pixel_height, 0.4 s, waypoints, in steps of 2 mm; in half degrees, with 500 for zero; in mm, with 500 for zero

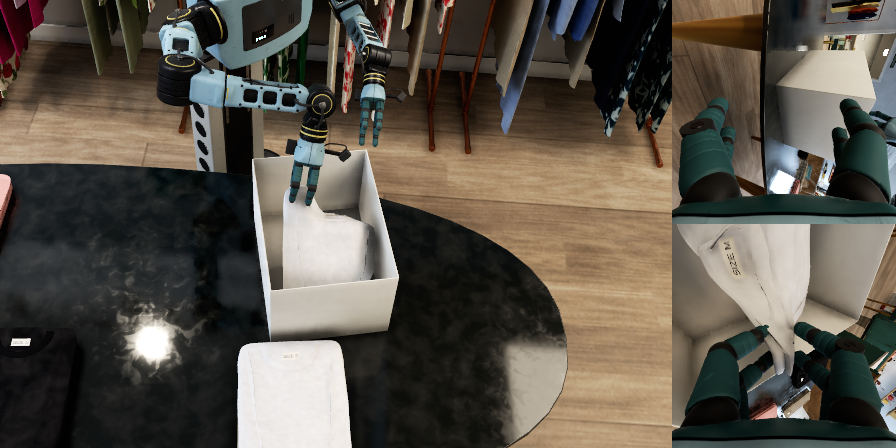R 3 1405 1163, -16 84 -53, 1 -53 -85, 17, tips 18 -15 130, 19 18 131, -19 17 131, -19 -16 130. L 185 1558 1514, -6 42 -90, -3 -91 -42, 112, tips 18 66 131, 19 -66 131, -19 -66 131, -19 66 131. Camera 2424, 5 79 61, 100 -6 0

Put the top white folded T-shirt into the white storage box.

R288192483511491501485t500523489i500460473m500460472r500537476 L369133433500500500500i500500500
